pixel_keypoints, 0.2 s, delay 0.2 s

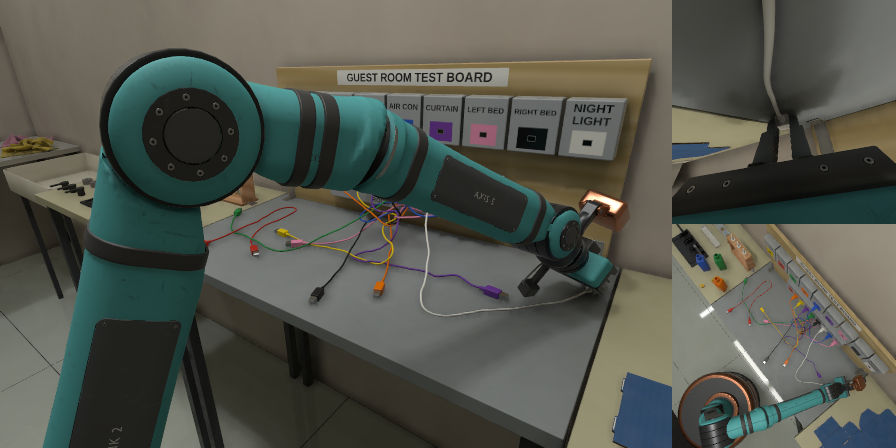R 478 112 768, 70 47 54, -43 -33 84, 16. Camera 446, -5 -92 -39

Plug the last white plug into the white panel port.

R731540477761585489750578472
